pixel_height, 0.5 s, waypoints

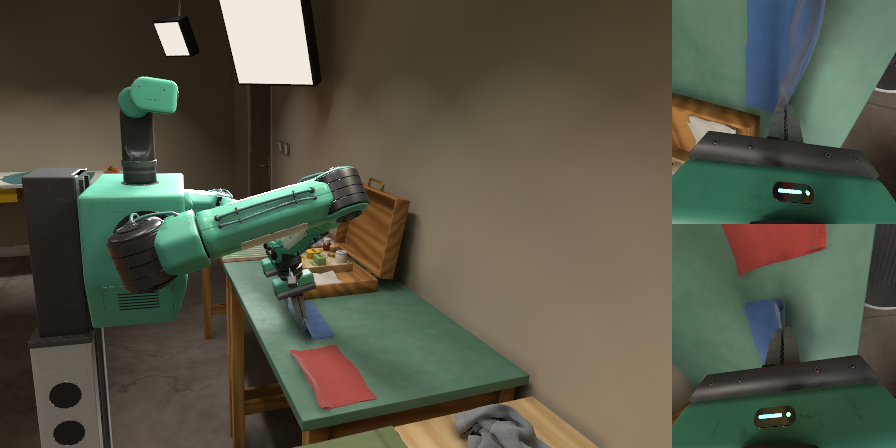R -79 585 1311, 23 97 8, -92 24 -31, 2. L -136 585 1489, 22 97 8, -92 24 -32, 2. Base. Camera 648, 1 24 97, 100 -3 0

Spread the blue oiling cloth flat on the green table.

R288325032504500488502 L275300032505500489502 B500500500
